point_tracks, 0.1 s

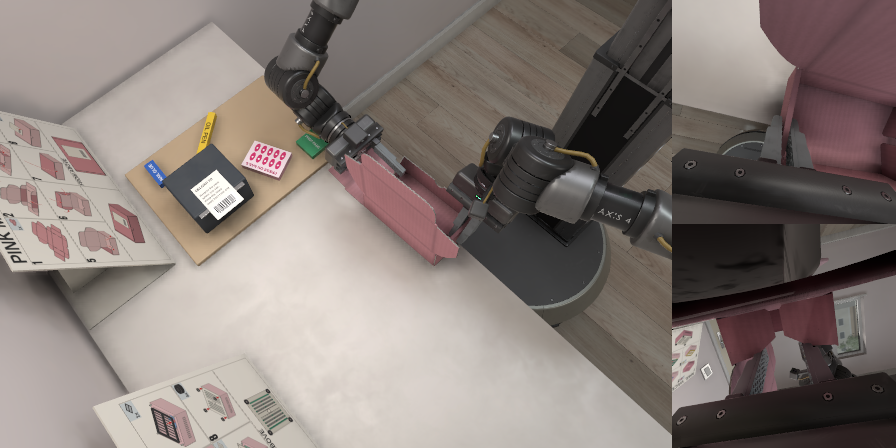R 100 -86 913, 69 70 -19, 72 -65 23, 42. L 221 17 871, -24 63 73, -69 -65 33, 7. Base. Camera 864, -7 -40 -91
0: (344.0, 134.7, 0.936)
1: (376.8, 187.7, 0.906)
2: (399.8, 167.0, 0.920)
10: (490.6, 186.1, 0.783)
11: (452.7, 227.4, 0.875)
12: (464.4, 237.4, 0.866)
base: (0.000, 0.000, 0.000)

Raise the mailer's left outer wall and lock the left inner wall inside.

0: (344.1, 135.4, 0.941)
1: (376.2, 188.7, 0.913)
2: (399.7, 167.5, 0.928)
10: (492.2, 185.7, 0.774)
11: (454.7, 228.0, 0.866)
12: (463.3, 235.5, 0.860)
